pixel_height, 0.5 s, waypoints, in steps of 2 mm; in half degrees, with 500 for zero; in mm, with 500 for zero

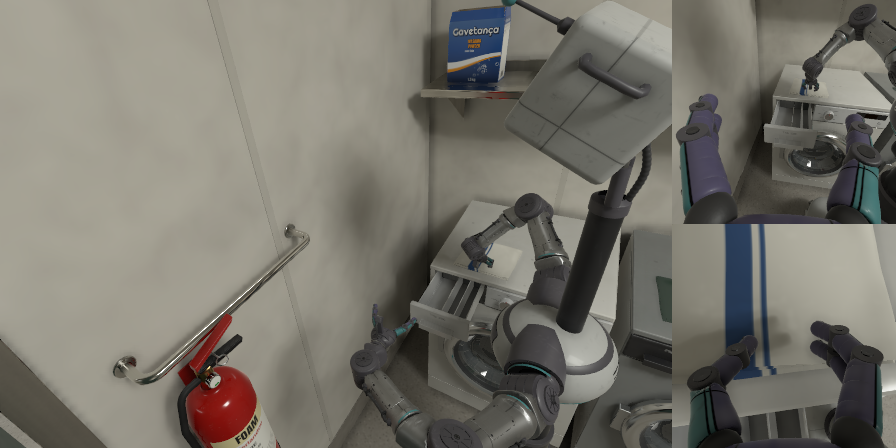R 439 919 1038, 42 79 44, 79 -7 -61, 36, tips 0 -24 96, 8 23 96, -8 23 96. L 55 677 606, 45 7 89, 89 3 -46, 83, tips 0 50 96, 8 -49 97, -8 -49 97. Camera 1803, -7 54 84, 99 13 0

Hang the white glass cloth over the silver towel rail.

R482263435500501500501t500500500i500500500m500500500 L393314563
